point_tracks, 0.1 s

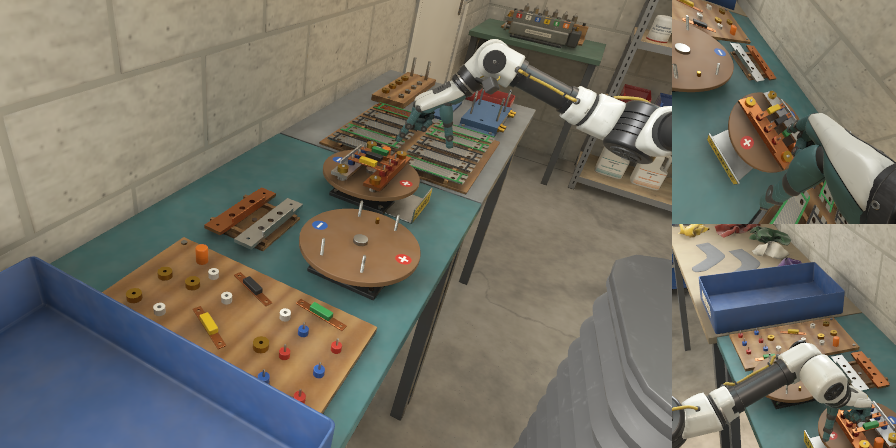R 201 -191 1139, -12 82 56, -99 -12 -4, 72, tips 15 -12 123, 15 105 124, 6 44 78, -10 39 70, -22 38 64. Base. Camera 598, 12 -82 -56
0: (435.5, 88.3, 1.071)
1: (443.1, 141.9, 1.140)
2: (403.4, 136.8, 1.137)
3: (0.015, -0.012, 0.123)
4: (0.015, 0.105, 0.124)
5: (0.006, 0.044, 0.078)
6: (-0.010, 0.039, 0.070)
7: (-0.022, 0.038, 0.064)
base: (0.000, 0.000, 0.000)

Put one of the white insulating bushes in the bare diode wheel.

0: (435.5, 88.3, 1.072)
1: (443.1, 141.9, 1.141)
2: (403.4, 136.8, 1.137)
4: (0.015, 0.106, 0.124)
5: (0.006, 0.043, 0.074)
6: (-0.010, 0.039, 0.069)
7: (-0.022, 0.039, 0.062)
